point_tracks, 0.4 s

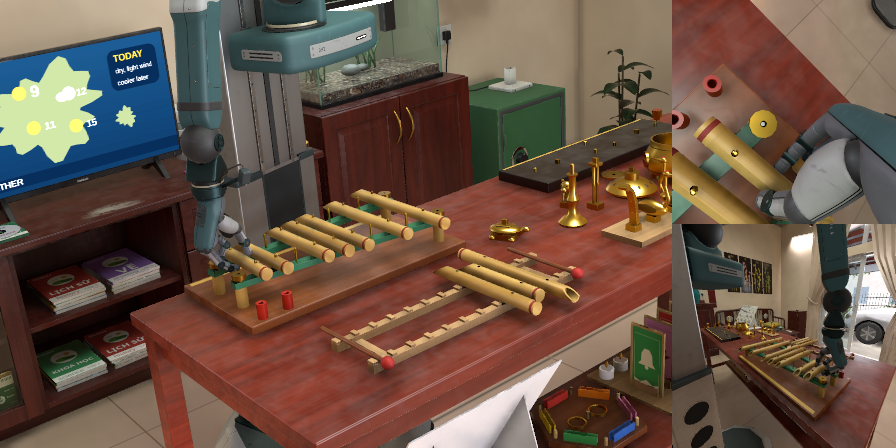R -182 65 1774, 56 57 60, -58 79 -21, 12, tips 17 28 124, 16 65 126, 7 45 62. Base. Camera 1551, -10 -93 -36
0: (197.3, 221.0, 1.702)
1: (243.7, 250.6, 1.778)
2: (233.5, 264.1, 1.771)
3: (0.017, 0.028, 0.124)
4: (0.016, 0.065, 0.126)
5: (0.007, 0.045, 0.062)
base: (0.000, 0.000, 0.000)

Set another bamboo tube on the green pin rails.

0: (197.2, 221.0, 1.702)
1: (244.8, 249.1, 1.778)
2: (232.4, 265.7, 1.770)
3: (0.016, 0.023, 0.124)
4: (0.016, 0.070, 0.126)
5: (0.007, 0.043, 0.071)
base: (0.000, 0.000, -0.001)
